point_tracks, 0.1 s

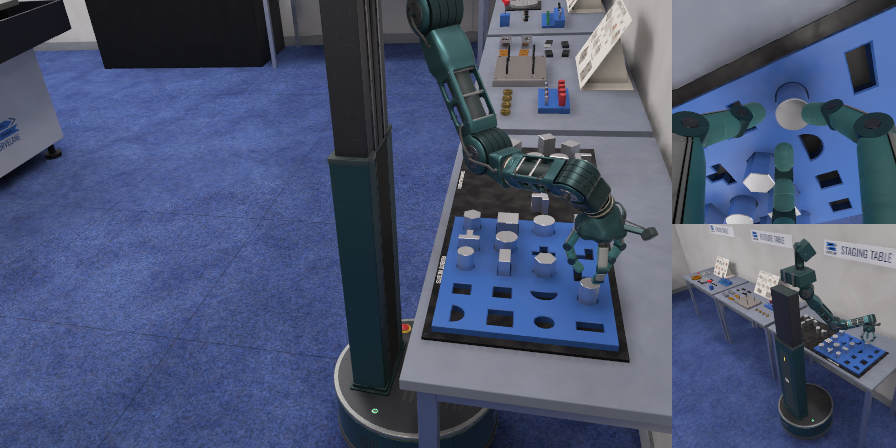R 538 97 1284, 10 85 51, -93 26 -26, 38, tips 0 -27 151, 23 13 151, -25 14 151. Base. Camera 1708, -10 -85 -51
0: (600.0, 220.3, 1.222)
1: (604.3, 265.7, 1.291)
2: (581.3, 273.5, 1.276)
3: (0.000, -0.027, 0.151)
4: (0.023, 0.013, 0.151)
5: (-0.025, 0.014, 0.151)
base: (0.000, 0.000, 0.000)

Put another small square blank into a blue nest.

0: (602.9, 207.7, 1.251)
1: (608.8, 251.3, 1.323)
2: (582.6, 261.6, 1.301)
3: (0.000, -0.035, 0.152)
4: (0.030, 0.017, 0.152)
5: (-0.030, 0.017, 0.152)
